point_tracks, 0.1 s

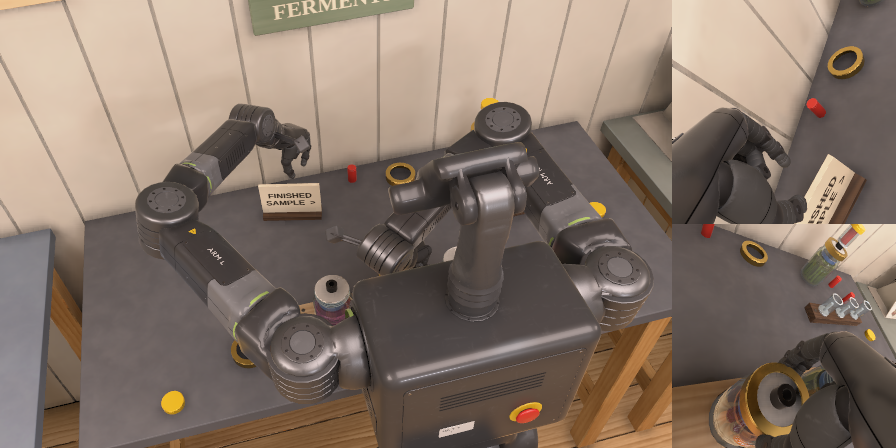R 119 97 1236, 4 66 75, 44 -69 58, 67, tips 15 10 124, 24 93 127, 6 91 125, -10 43 56, -22 42 51. L -85 -127 1428, 4 66 75, -52 65 -55, 18, tips 15 -23 124, 16 -69 126, 7 -43 74, -10 -40 66, -21 -39 59. Base. Camera 1134, -5 -66 -75
0: (399.0, 233.0, 1.146)
1: (387.8, 289.9, 1.211)
2: (405.3, 257.1, 1.261)
3: (0.015, 0.010, 0.124)
4: (0.024, 0.093, 0.127)
5: (0.006, 0.091, 0.125)
6: (-0.010, 0.043, 0.056)
7: (-0.022, 0.042, 0.051)
10: (291.6, 124.0, 1.338)
11: (291.9, 171.2, 1.418)
12: (301.3, 160.9, 1.439)
13: (0.015, -0.023, 0.124)
14: (0.016, -0.069, 0.126)
15: (0.007, -0.043, 0.074)
16: (-0.010, -0.040, 0.066)
17: (-0.021, -0.039, 0.059)
base: (0.000, 0.000, 0.000)

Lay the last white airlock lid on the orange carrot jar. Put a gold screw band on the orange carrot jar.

0: (398.8, 233.4, 1.147)
1: (389.3, 287.5, 1.216)
2: (404.0, 260.4, 1.258)
3: (0.017, 0.034, 0.121)
4: (0.023, 0.086, 0.128)
5: (0.006, 0.070, 0.122)
6: (-0.010, 0.044, 0.055)
7: (-0.021, 0.042, 0.051)
10: (292.0, 123.9, 1.339)
11: (292.2, 171.1, 1.418)
12: (301.7, 160.7, 1.439)
14: (0.015, -0.069, 0.126)
15: (0.006, -0.043, 0.074)
16: (-0.010, -0.041, 0.065)
17: (-0.021, -0.039, 0.058)
